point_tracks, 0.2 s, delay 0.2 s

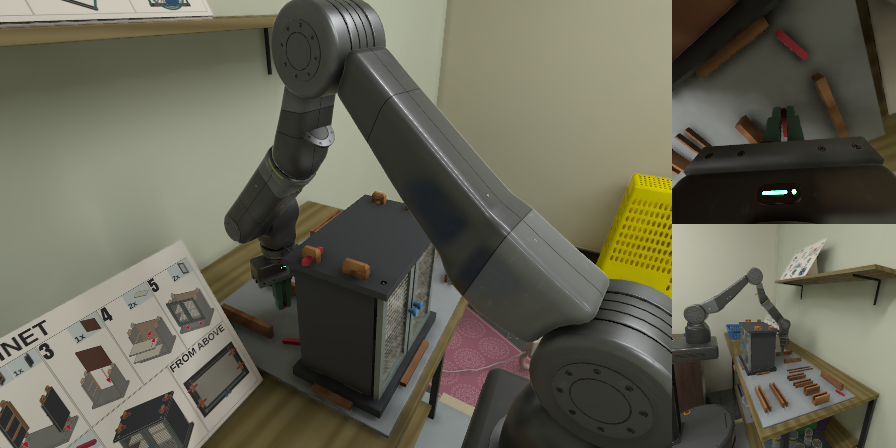R -115 169 870, 1 88 48, -84 27 -47, 7. Base. Camera 614, -2 -88 -48
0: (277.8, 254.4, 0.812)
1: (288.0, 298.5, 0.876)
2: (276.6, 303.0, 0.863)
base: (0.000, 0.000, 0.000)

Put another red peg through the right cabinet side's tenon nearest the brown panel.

0: (279.6, 216.4, 0.785)
1: (290.0, 266.2, 0.843)
2: (280.5, 268.1, 0.838)
